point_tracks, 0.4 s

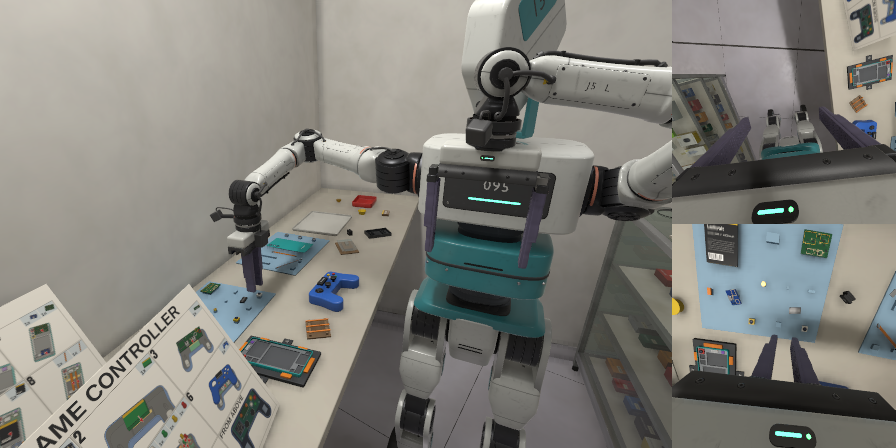R -221 163 998, 1 93 38, 32 -36 87, 25. L 219 41 581, 1 92 38, -91 -15 39, 128. Base. Camera 611, -1 -92 -38
0: (249.4, 243.1, 0.953)
1: (249.4, 287.2, 0.979)
2: (257.9, 278.9, 1.018)
10: (484.4, 175.4, 0.535)
11: (426.4, 241.3, 0.609)
12: (525.3, 257.8, 0.552)
base: (0.000, 0.000, 0.000)

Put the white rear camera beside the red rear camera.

0: (252.7, 242.3, 1.002)
1: (252.8, 284.3, 1.029)
2: (260.8, 276.4, 1.068)
10: (484.4, 175.6, 0.535)
11: (426.4, 241.5, 0.609)
12: (525.3, 258.0, 0.552)
